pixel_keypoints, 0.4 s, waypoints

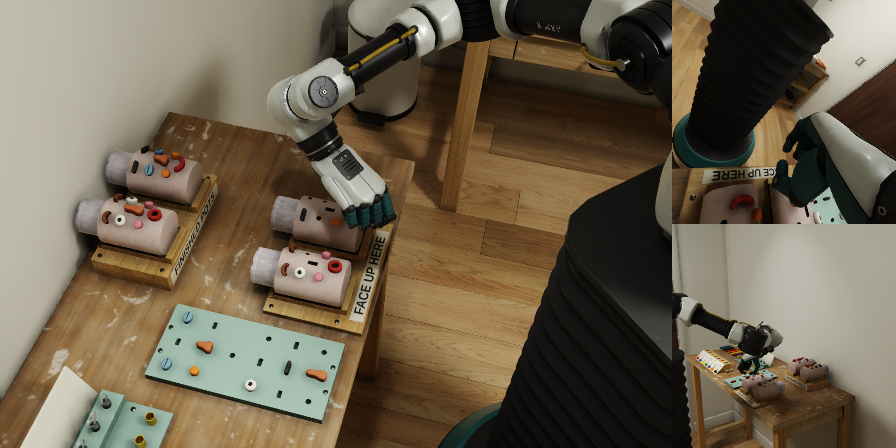R 50 -5 1247, 12 69 72, 71 45 -55, 4, tips 18 34 106, 19 61 107, 7 44 74, -10 40 66, -21 39 60. Base. Camera 1107, 1 -62 -78

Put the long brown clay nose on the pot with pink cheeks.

R523409500524488501537500499t500500500i500500500m500500499r500500500l500500500 B601577375
